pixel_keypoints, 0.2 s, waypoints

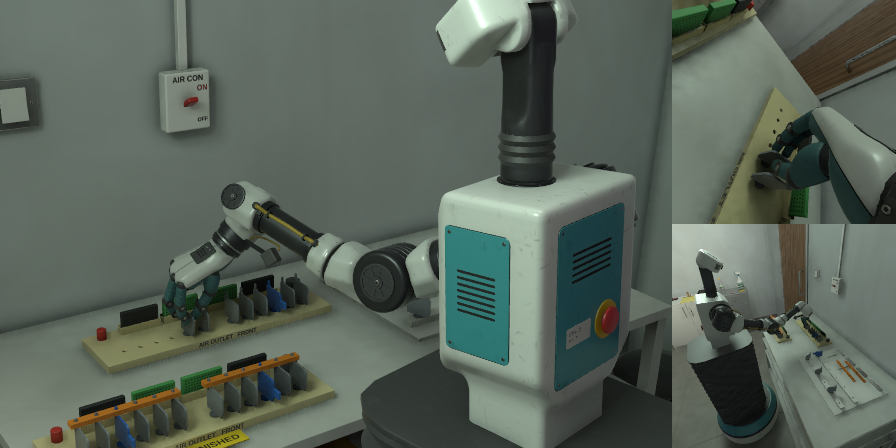R -259 159 1735, -22 84 49, -84 9 -53, 7, tips 15 35 124, 25 56 125, 6 58 125, -10 43 55, -22 42 50. Base. Camera 822, 2 -94 -35

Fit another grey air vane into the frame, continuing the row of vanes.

R363549500361632501345635499t500499500i499505500m500502500r500499503l500499503 B500500500
